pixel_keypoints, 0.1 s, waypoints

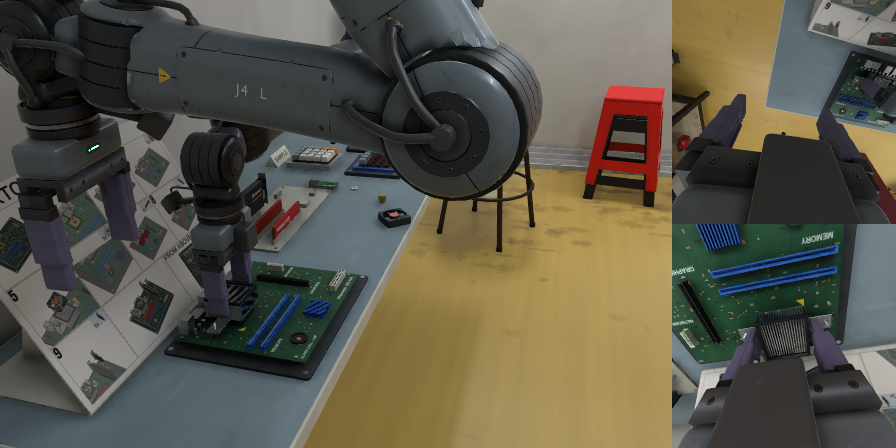R -155 101 964, 5 90 43, -31 42 -85, 66. L -238 27 643, 5 90 42, 27 -42 86, 94. Base. Camera 550, -5 -90 -42

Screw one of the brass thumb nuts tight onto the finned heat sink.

R389443489411536490385577489 L232366501 B500500501
